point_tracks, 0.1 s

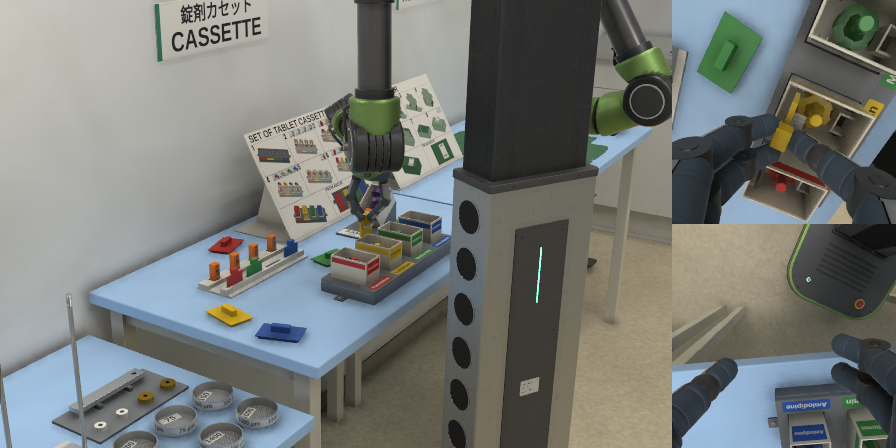R 398 -49 2168, -1 94 34, -55 28 -79, 68, tips 0 -43 145, 12 42 147, -12 42 147. L 70 -24 2119, -9 92 39, 96 19 -23, 4, tips 0 11 145, 12 -12 147, -12 -9 147. Base. Camera 860, 0 -94 -35
0: (508.4, 152.5, 2.127)
1: (512.1, 197.1, 2.202)
2: (497.1, 206.9, 2.133)
3: (0.000, -0.043, 0.145)
4: (0.012, 0.042, 0.147)
5: (-0.012, 0.042, 0.147)
10: (370.8, 163.2, 2.072)
11: (370.5, 213.5, 2.116)
12: (360.3, 211.5, 2.122)
13: (0.000, 0.011, 0.145)
14: (0.012, -0.012, 0.147)
15: (-0.012, -0.009, 0.147)
base: (0.000, 0.000, 0.000)

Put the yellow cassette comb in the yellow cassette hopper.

0: (508.4, 152.5, 2.127)
1: (512.2, 197.0, 2.202)
2: (497.0, 206.9, 2.133)
10: (371.9, 163.8, 2.075)
11: (371.0, 214.2, 2.117)
12: (362.5, 212.8, 2.121)
13: (0.000, 0.005, 0.143)
14: (0.012, -0.007, 0.145)
15: (-0.012, -0.004, 0.145)
